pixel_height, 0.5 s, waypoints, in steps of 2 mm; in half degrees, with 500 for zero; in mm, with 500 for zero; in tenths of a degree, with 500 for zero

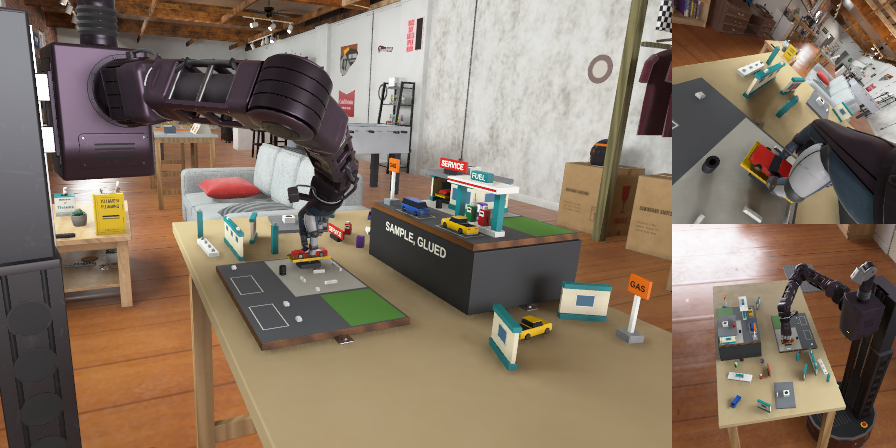R -45 288 926, -1 100 0, -38 0 92, 14, tips 13 21 104, 13 57 105, 5 38 53, -8 35 47, -18 35 43. Base. Camera 1187, 1 25 97, 100 -3 0

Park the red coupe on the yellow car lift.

R308249448500501500503t500497500i500503500m500500500r500499501l500500500
